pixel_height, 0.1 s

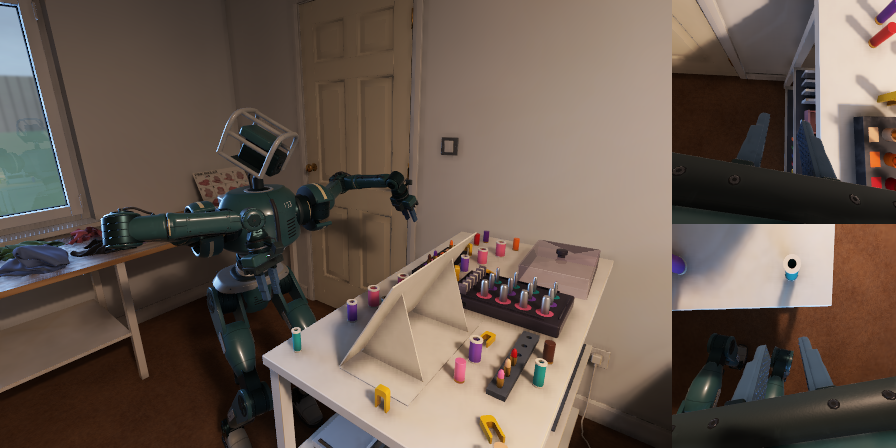R -192 472 907, 18 98 -11, -50 0 -87, 33. L 315 464 1555, 40 86 31, 62 0 -79, 33. Base. Camera 603, -1 30 96, 100 3 0

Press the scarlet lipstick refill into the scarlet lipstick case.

R270292131500500500500 L410217139 B492474540
